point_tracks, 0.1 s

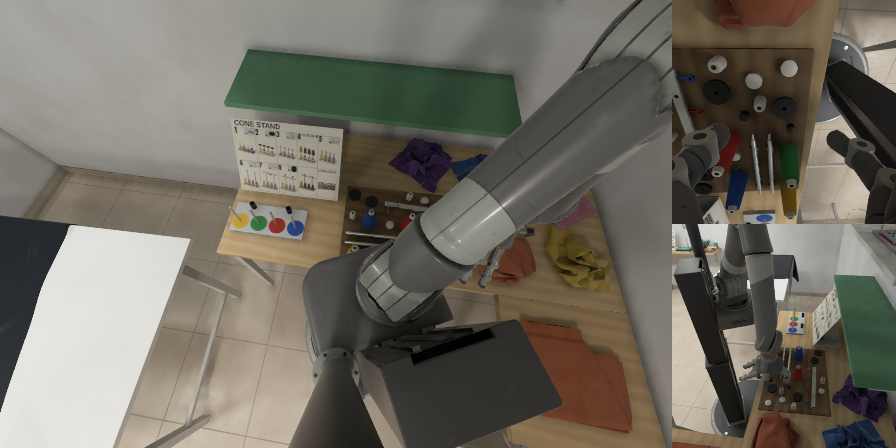R 418 65 824, -20 43 88, -16 87 -46, 100, tips 0 -68 176, 30 124 157, 0 55 178, -30 124 157. Base. Head -16 66. Camera 974, 0 -41 -91
0: (494.4, 228.1, 0.718)
1: (464.8, 226.9, 0.852)
2: (467.8, 261.3, 0.796)
3: (0.000, -0.068, 0.176)
4: (0.030, 0.124, 0.157)
5: (0.000, 0.055, 0.178)
6: (-0.030, 0.124, 0.157)
base: (0.000, 0.000, 0.000)
head: (-0.284, 1.151)

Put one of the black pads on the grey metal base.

0: (488.6, 225.1, 0.746)
1: (454.5, 227.1, 0.869)
2: (465.1, 255.9, 0.826)
3: (0.000, -0.059, 0.176)
4: (0.030, 0.125, 0.157)
5: (0.000, 0.043, 0.173)
6: (-0.030, 0.125, 0.157)
